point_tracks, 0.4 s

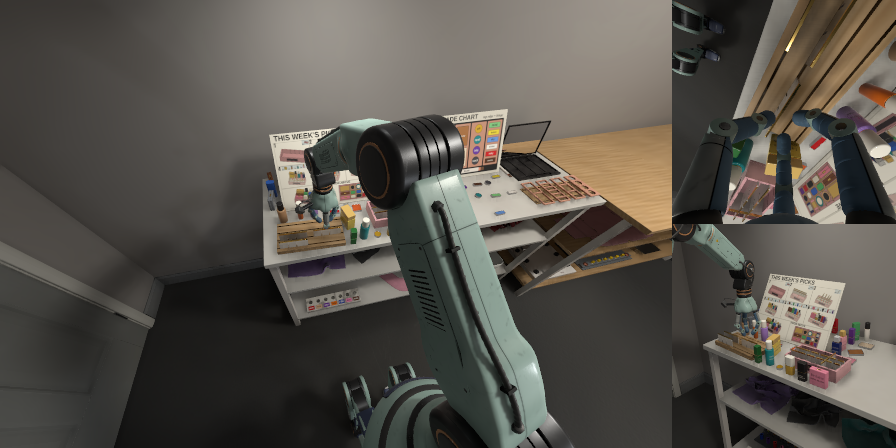R -38 -10 787, 1 64 77, -17 -75 64, 24, tips 0 -20 147, 18 10 146, -18 10 146. Base. Camera 693, 0 -64 -77
0: (322.4, 194.8, 0.695)
1: (324.9, 224.9, 0.773)
2: (323.2, 215.5, 0.801)
3: (0.000, -0.020, 0.147)
4: (0.018, 0.010, 0.146)
5: (-0.018, 0.010, 0.146)
base: (0.000, 0.000, 0.000)

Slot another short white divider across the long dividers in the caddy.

0: (322.1, 195.4, 0.696)
1: (324.6, 225.3, 0.774)
2: (323.0, 215.9, 0.802)
